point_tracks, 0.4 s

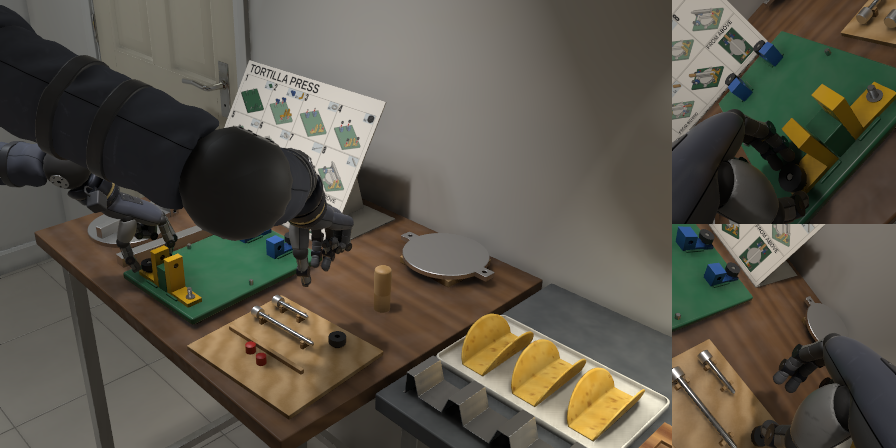R -34 68 1111, -1 89 46, 40 -42 82, 36, tips 15 21 124, 24 73 125, 6 72 125, -10 40 67, -22 39 59. L -330 65 1299, -1 89 45, -87 22 -44, 32, tips 19 -24 124, 23 -71 125, 6 -70 124, -10 -40 60, -22 -40 54. Base. Camera 699, 0 -89 -46
0: (311.8, 195.6, 1.056)
1: (304.4, 276.9, 1.088)
2: (320.2, 259.4, 1.134)
3: (0.015, 0.021, 0.124)
4: (0.024, 0.073, 0.125)
5: (0.006, 0.072, 0.125)
6: (-0.010, 0.040, 0.067)
7: (-0.022, 0.039, 0.059)
10: (139.5, 197.7, 1.245)
11: (132.8, 263.2, 1.288)
12: (161.7, 256.3, 1.311)
13: (0.019, -0.024, 0.124)
14: (0.023, -0.071, 0.125)
15: (0.006, -0.070, 0.124)
16: (-0.010, -0.040, 0.060)
17: (-0.022, -0.040, 0.054)
base: (0.000, 0.000, 0.000)

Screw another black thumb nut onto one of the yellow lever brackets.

0: (311.7, 195.4, 1.056)
1: (304.3, 276.7, 1.088)
2: (320.0, 259.3, 1.134)
4: (0.024, 0.072, 0.125)
5: (0.006, 0.072, 0.126)
7: (-0.021, 0.039, 0.059)
10: (139.0, 198.2, 1.245)
11: (136.7, 266.5, 1.279)
12: (156.8, 253.8, 1.319)
13: (0.015, -0.024, 0.125)
14: (0.023, -0.070, 0.125)
15: (0.006, -0.070, 0.125)
16: (-0.010, -0.040, 0.064)
17: (-0.022, -0.039, 0.059)
